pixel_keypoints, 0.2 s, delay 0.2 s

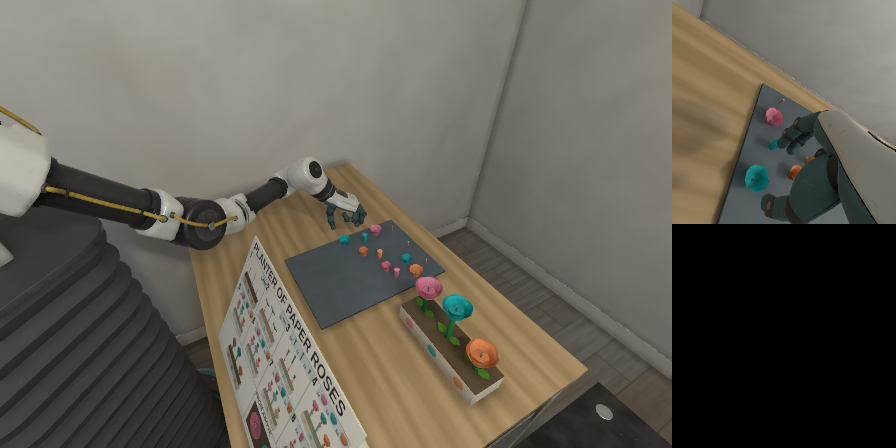R 27 -1 959, 3 79 61, 97 -18 18, 55, tips 15 12 124, 24 82 125, 7 82 125, -10 41 66, -22 39 59. Base. Camera 697, -5 -77 -63

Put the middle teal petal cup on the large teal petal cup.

R505456510493509511520501513t500500500i500499500m500500500r500500499l500500500 B500500500
